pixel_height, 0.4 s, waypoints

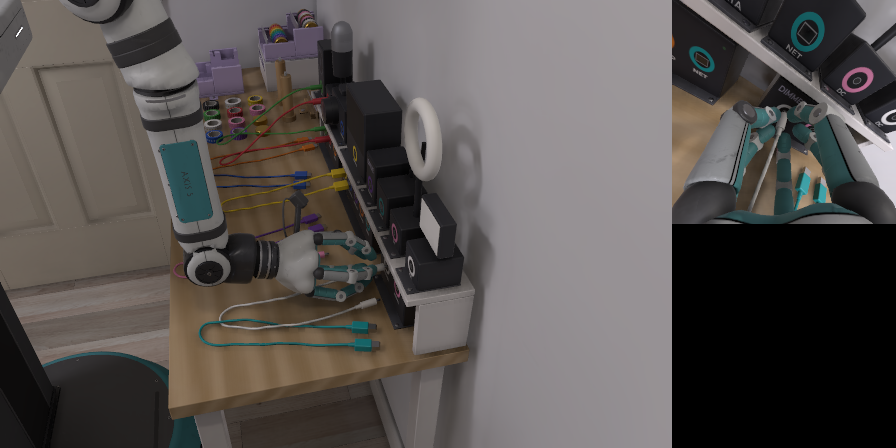R 32 619 713, 94 27 21, 13 30 -94, 24, tips 0 -20 146, 19 -6 147, 11 16 147, -12 16 147, -19 -6 147. Base. Camera 682, -1 60 80, 100 2 0

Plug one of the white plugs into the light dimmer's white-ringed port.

R368267055502500493495t500503500i497501500m499498500r501498500l503501500 B500500500
